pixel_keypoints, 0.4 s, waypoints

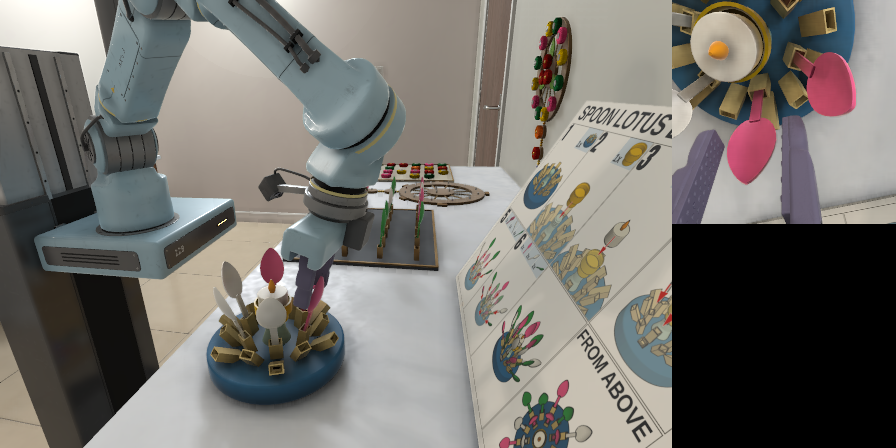R -19 64 446, -19 90 39, 36 -31 88, 40. Camera 315, -4 -94 -33

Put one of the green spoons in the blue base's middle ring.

R521358563491511559508490553
